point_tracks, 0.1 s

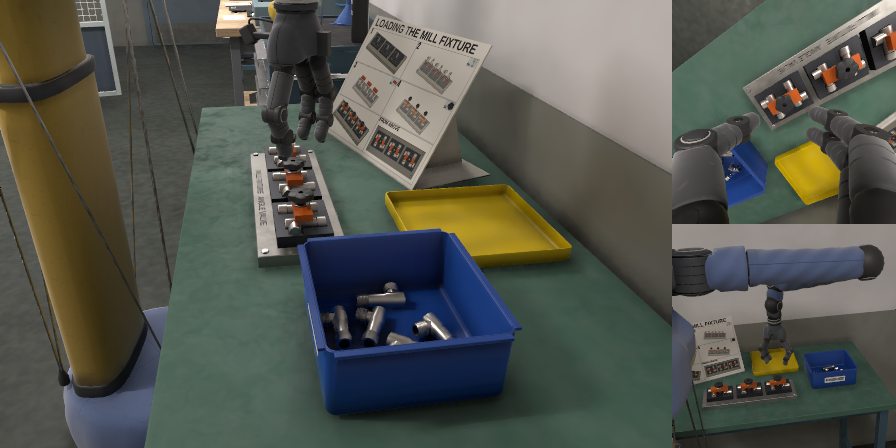R -55 -132 830, -1 88 48, 41 -43 80, 63, tips 0 -43 177, 15 42 178, -15 42 178. Base. Camera 456, 0 -88 -47
0: (296.1, 52.7, 0.773)
1: (284.6, 143.7, 0.796)
2: (310.4, 126.7, 0.863)
3: (0.000, -0.043, 0.177)
4: (0.015, 0.042, 0.178)
5: (-0.015, 0.042, 0.178)
base: (0.000, 0.000, 0.000)

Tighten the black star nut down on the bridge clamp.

done
